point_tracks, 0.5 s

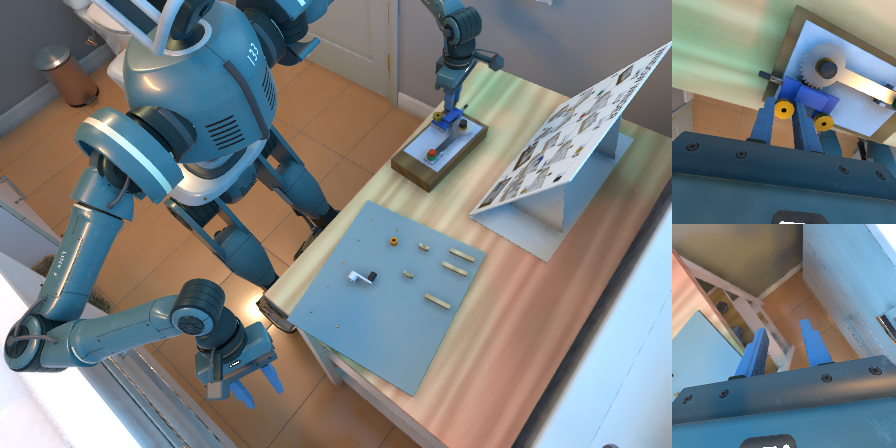R -119 274 714, 33 77 54, -89 45 -10, 41. L 288 -305 1086, 12 50 86, -57 74 -35, 23. Base. Camera 894, -12 -50 -86
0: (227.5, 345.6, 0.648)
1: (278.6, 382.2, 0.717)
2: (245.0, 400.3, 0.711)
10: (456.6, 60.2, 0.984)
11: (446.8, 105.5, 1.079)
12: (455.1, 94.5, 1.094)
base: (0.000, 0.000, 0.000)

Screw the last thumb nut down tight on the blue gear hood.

0: (227.6, 345.7, 0.648)
1: (278.6, 382.2, 0.716)
2: (245.1, 400.3, 0.711)
10: (456.6, 60.5, 0.983)
11: (446.8, 99.8, 1.088)
12: (455.1, 100.1, 1.084)
